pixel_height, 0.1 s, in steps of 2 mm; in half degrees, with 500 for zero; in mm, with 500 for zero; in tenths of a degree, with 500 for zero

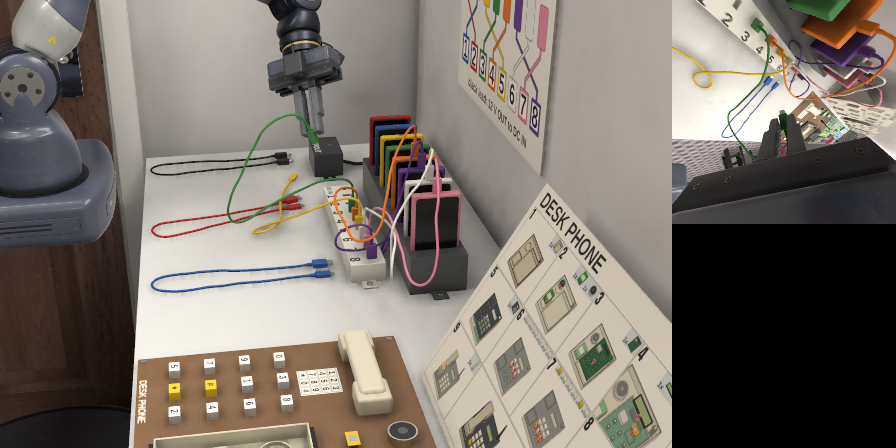R -44 534 1429, 12 77 -63, 91 -35 -24, 11. Base. Camera 1535, 0 44 90, 100 1 0

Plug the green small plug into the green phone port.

R332117502492478520489 B500500500
